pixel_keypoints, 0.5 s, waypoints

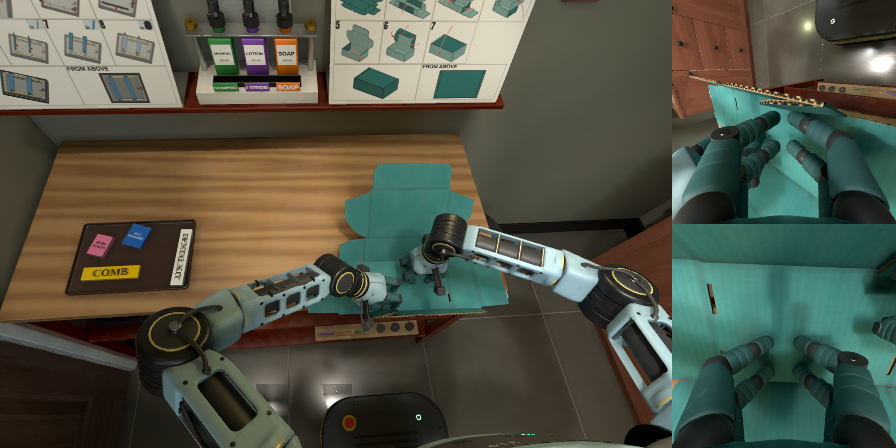R 210 126 903, -5 47 88, -99 7 -10, 19, tips 19 -18 130, 19 18 129, -19 17 130, -19 -19 130. L 127 175 849, 60 35 72, -80 32 51, 6, tips 18 11 131, 19 -11 131, -19 -12 131, -19 11 131. Base. Camera 1637, 6 -47 -88

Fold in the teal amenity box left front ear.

R595547508590573507572575506t500497501i500504501m500504501r500497501 L480588520516603501522600502t500500500i500500500m500500500 B500500500
